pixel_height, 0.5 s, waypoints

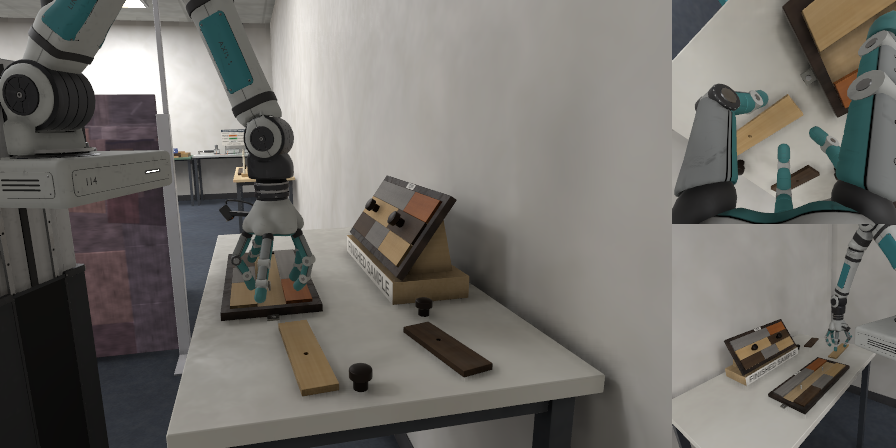R -113 265 775, 0 100 1, 97 0 24, 70, tips 0 -43 147, 111 -36 131, 25 34 147, -25 35 146, -113 -37 129. Base. Camera 364, 0 21 98, 100 2 0

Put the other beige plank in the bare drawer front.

R305297099499497499503t500499500i501500498m501502500r500500500l500500500
